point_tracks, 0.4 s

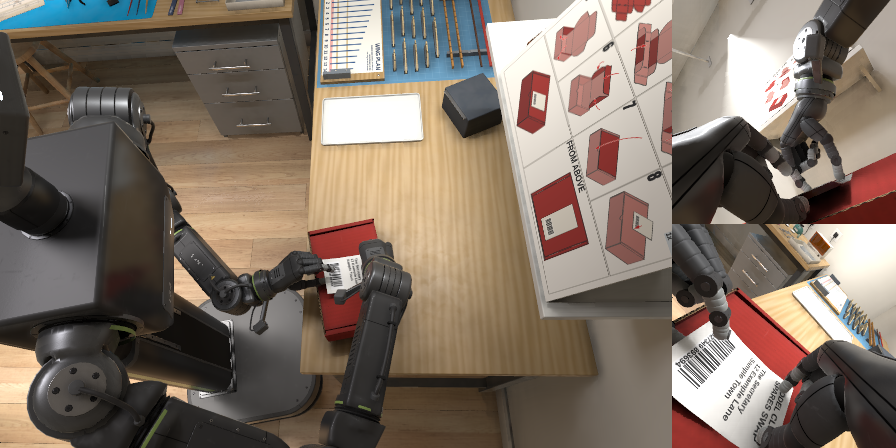R 71 90 884, 10 42 90, -14 -89 43, 23, tips 12 14 105, 12 64 106, 6 36 63, -8 34 55, -18 33 50. L -18 103 871, 91 3 40, -32 66 68, 15, tips 13 -19 104, 13 -55 105, 6 -37 61, -9 -34 55, -18 -32 50. Base. Camera 1723, -10 -43 -90
0: (367.2, 244.7, 0.776)
1: (370.9, 275.9, 0.875)
2: (367.3, 256.4, 0.893)
3: (0.012, 0.014, 0.105)
4: (0.012, 0.064, 0.106)
5: (0.006, 0.036, 0.063)
6: (-0.008, 0.034, 0.055)
7: (-0.018, 0.033, 0.050)
10: (269.4, 274.2, 0.823)
11: (323.7, 278.0, 0.883)
12: (328.9, 268.2, 0.859)
13: (0.013, -0.019, 0.104)
14: (0.013, -0.055, 0.105)
15: (0.006, -0.037, 0.061)
16: (-0.009, -0.034, 0.055)
17: (-0.018, -0.032, 0.050)
base: (0.000, 0.000, 0.000)

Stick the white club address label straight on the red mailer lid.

0: (367.6, 246.3, 0.783)
1: (370.9, 276.7, 0.882)
2: (367.7, 259.0, 0.899)
3: (0.012, 0.018, 0.105)
4: (0.012, 0.066, 0.106)
6: (-0.008, 0.034, 0.056)
10: (250.4, 271.3, 0.823)
11: (305.9, 275.8, 0.883)
12: (310.4, 268.6, 0.861)
13: (0.012, -0.024, 0.105)
14: (0.013, -0.055, 0.106)
15: (0.006, -0.037, 0.062)
16: (-0.009, -0.034, 0.056)
17: (-0.018, -0.032, 0.049)
